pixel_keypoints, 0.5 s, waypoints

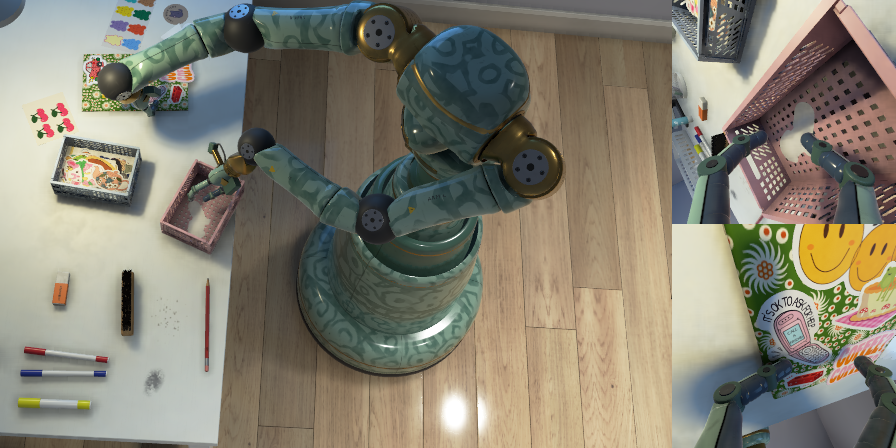R -354 -239 1875, 23 10 97, -4 -99 11, 42, tips 0 0 91, 0 53 91. L -252 -48 1767, -66 51 56, 64 -1 77, 24, tips 0 18 96, 0 -17 96. Camera 1669, 11 -39 -91

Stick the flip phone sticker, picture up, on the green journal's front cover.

R294297499321337500320300499t500495503i500483505 L403407499374459500354459497t500500500i500499500
